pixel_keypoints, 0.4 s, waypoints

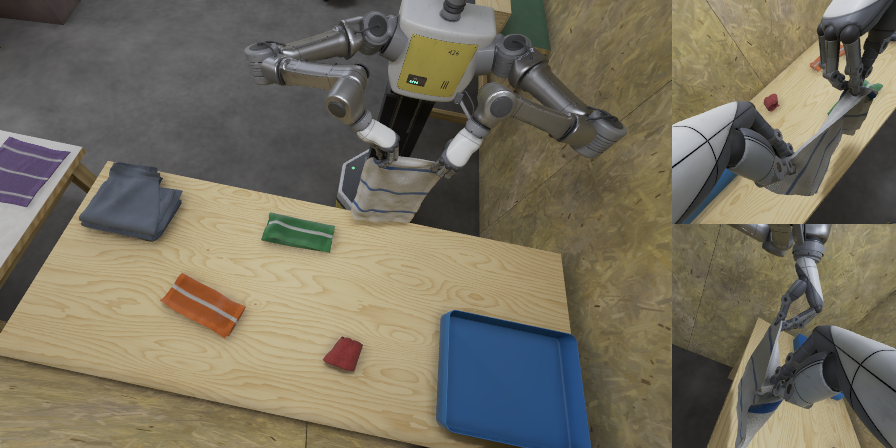R 143 -199 946, 9 45 89, 92 31 -25, 0, tips 18 45 134, 27 56 136, 6 57 135, -11 51 131. L 305 -170 947, -14 26 96, 52 -81 29, 0, tips 17 -44 134, 26 -55 136, 5 -52 135, -11 -51 132. Base. Camera 1150, 8 -42 -90

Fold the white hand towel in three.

R544357567541396560547398560t506544474i491471484m499487493r500500501 L612389563596407557593414560t506457473i491528485m500515491r500500500 B500500500
